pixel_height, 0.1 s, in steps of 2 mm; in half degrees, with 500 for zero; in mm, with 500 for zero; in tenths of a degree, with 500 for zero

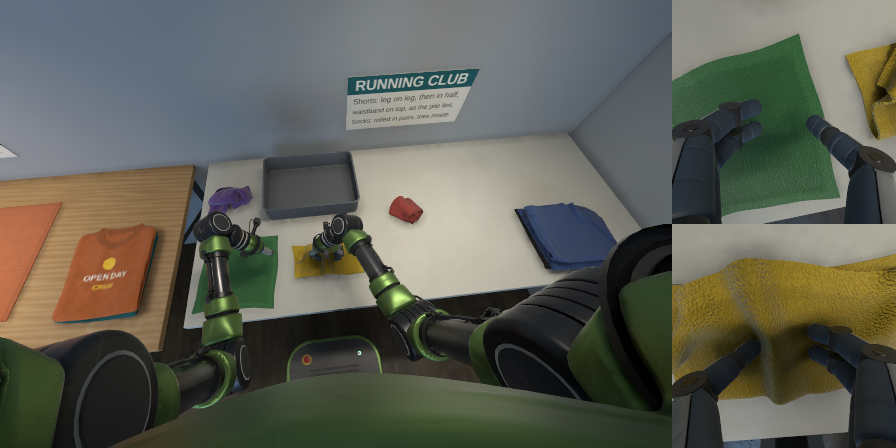R -32 918 367, 2 100 0, 99 -2 11, 44, tips 0 -31 145, 12 30 146, -12 30 146. L -270 842 364, -3 97 26, 94 11 -32, 42, tips 0 30 145, 12 -29 147, -12 -29 146. Base. Camera 1740, 0 87 48, 100 0 0

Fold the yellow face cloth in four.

R327256410500500500513t500493501i500506501m500506501 L258248449500500500499t500500501i500501499m500500500 B500500500
